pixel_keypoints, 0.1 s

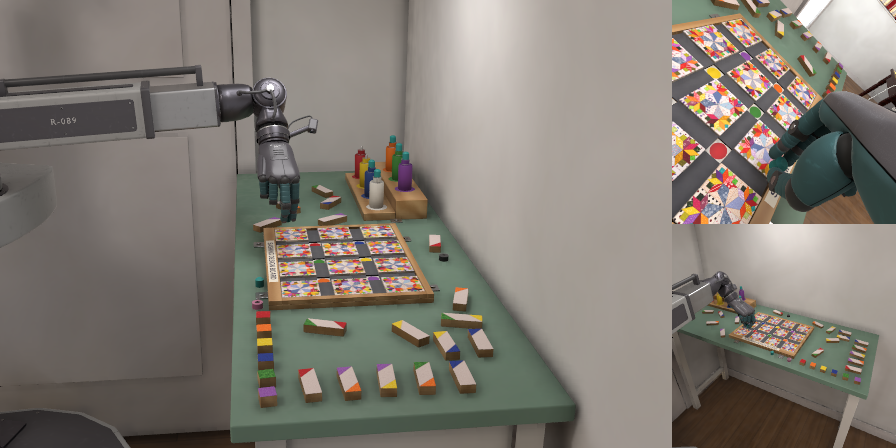R -93 -20 1486, -1 95 32, 23 32 -92, 8, tips 15 37 121, 24 58 122, 6 61 122, -8 30 69, -17 31 61. Base. Camera 557, 0 -94 -34

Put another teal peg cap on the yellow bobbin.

R462377529462463526465468532t501505498i500498500m500498499r500500497l501500500 B500500500
